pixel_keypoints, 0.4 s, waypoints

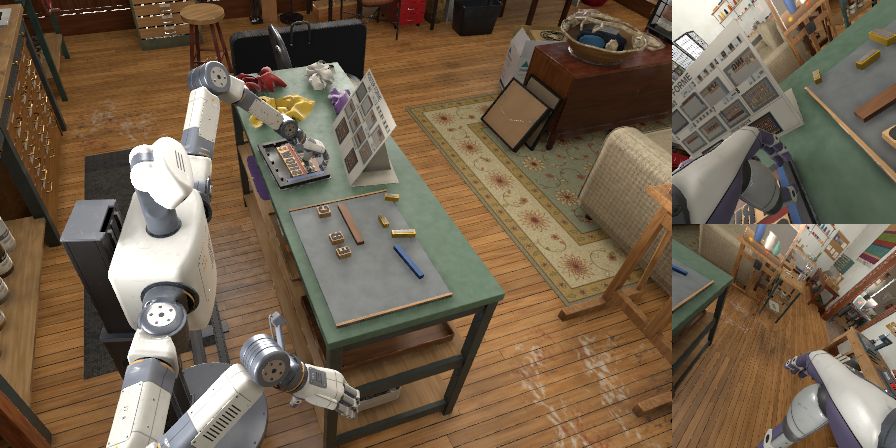R -26 361 1030, -3 72 70, 100 -3 7, 96, tips 15 -12 123, 21 106 124, 4 106 125, -13 107 122, -28 104 102. L -76 -208 1873, -3 71 70, -93 23 -27, 31, tips 15 -25 124, 24 -71 125, 6 -71 125, -10 -40 65, -21 -39 60. Base. Camera 1249, 3 -71 -70

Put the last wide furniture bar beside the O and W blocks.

R487718500458765500514760500 L506415449496457451513452452t500502500i500499500m500499500r500499500l500500500
